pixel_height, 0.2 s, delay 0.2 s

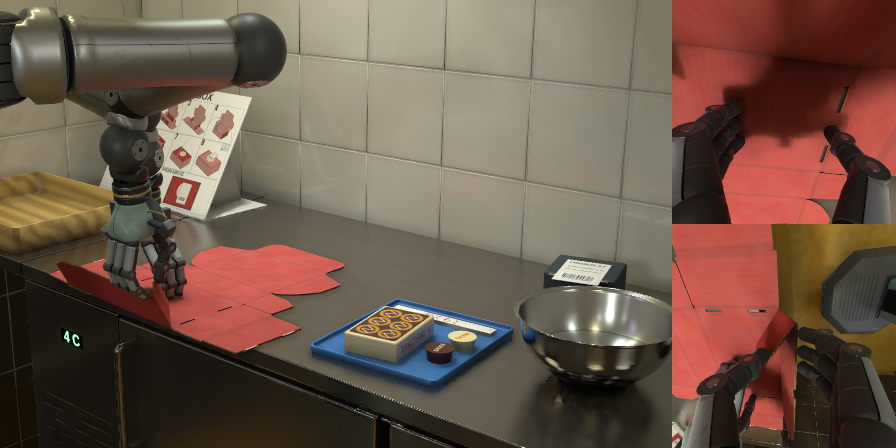R -307 550 1565, 7 99 14, -65 15 -75, 31, tips 0 -26 144, 23 24 147, 0 23 146, -23 22 147. L -336 612 1726, 1 100 -1, -75 1 67, 96, tips 0 57 145, 23 -55 147, 0 -57 147, -23 -55 147. Base. Camera 632, 0 28 96, 100 0 0

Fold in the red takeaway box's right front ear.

R156267107506508507511t500494500i500506500m500506500r500508500 L148288010501500502499t500500500i500499500m500502500r500495500
